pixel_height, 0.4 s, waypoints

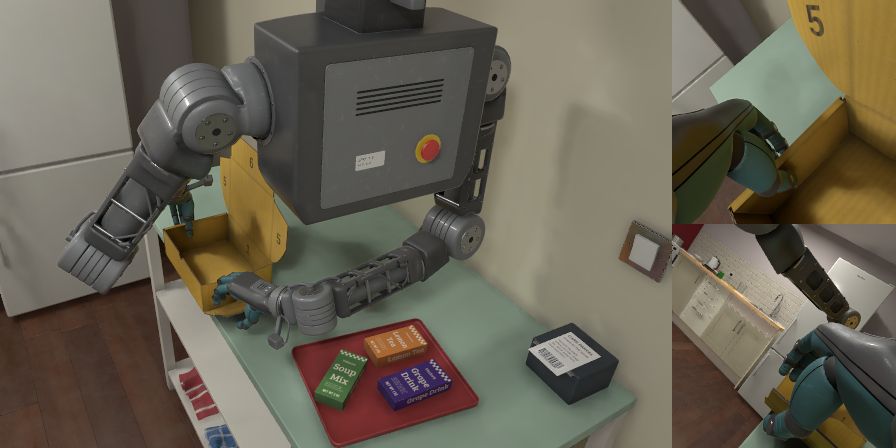R -174 778 893, -45 82 34, -68 -57 46, 50, tips 15 14 124, 21 79 125, 4 80 125, -13 80 122. L -326 809 1229, 12 99 -10, 25 -13 -96, 9, tips 15 -35 125, 21 -64 125, 4 -55 126, -12 -56 121. Base. Camera 865, 2 53 85, 100 -5 0

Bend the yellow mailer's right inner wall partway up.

R218290114499495502501t500500500i500500500m500499500r500499500 L189233045500500500491t507457474i499525489m502512493r500502500 B500500500
